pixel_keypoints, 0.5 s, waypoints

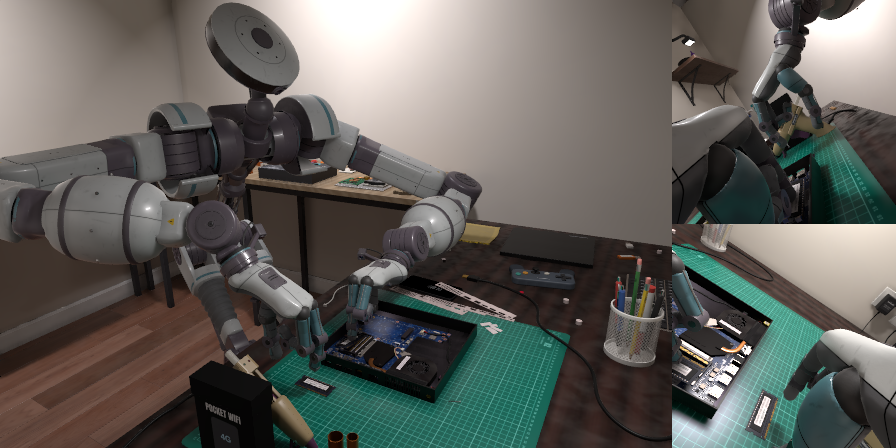R -70 221 808, 9 95 30, 84 9 -54, 39, tips 21 17 153, 22 98 154, 9 55 93. L 38 211 932, -26 93 -26, 38 34 86, 0, tips 29 -55 100, 26 -59 154, 8 -54 93. Base. Camera 1273, -3 -95 -31

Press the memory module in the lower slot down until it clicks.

R449598499444688501473701497t500500500i500500500m500500500 L532572504520661505516658505t500500499i500500500m500500501 B500500500
